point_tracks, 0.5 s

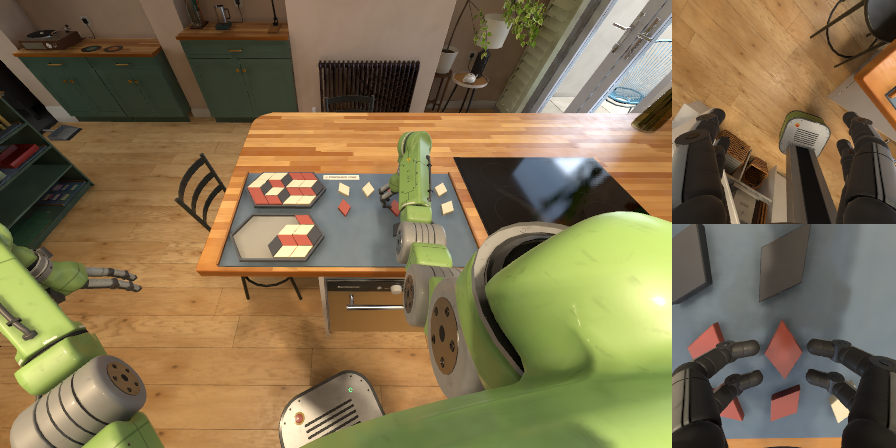R 223 -70 901, -1 61 79, -100 0 -1, 46, tips 19 -31 131, 18 31 130, -18 31 130, -18 -31 131. L -544 180 561, 0 61 80, 75 -53 40, 126, tips 18 74 147, 18 -74 147, -18 -74 147, -18 74 147. Base. Head -25 53. Camera 710, 0 -61 -80
0: (403.1, 179.5, 0.806)
1: (404.6, 203.9, 0.901)
2: (386.7, 204.0, 0.901)
3: (0.019, -0.031, 0.131)
4: (0.018, 0.031, 0.130)
5: (-0.018, 0.031, 0.130)
6: (-0.018, -0.031, 0.131)
10: (48.6, 279.6, 0.466)
11: (131.7, 281.8, 0.591)
12: (58.9, 323.9, 0.532)
13: (0.018, 0.074, 0.147)
14: (0.018, -0.074, 0.147)
15: (-0.018, -0.074, 0.147)
16: (-0.018, 0.074, 0.147)
base: (0.000, 0.000, 0.000)
head: (-0.431, 0.918)

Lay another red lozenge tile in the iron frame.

0: (404.0, 179.9, 0.809)
1: (405.4, 204.1, 0.905)
2: (387.6, 204.3, 0.903)
4: (0.018, 0.031, 0.131)
6: (-0.018, -0.031, 0.130)
10: (48.2, 279.8, 0.466)
11: (131.4, 281.9, 0.591)
12: (58.7, 324.1, 0.532)
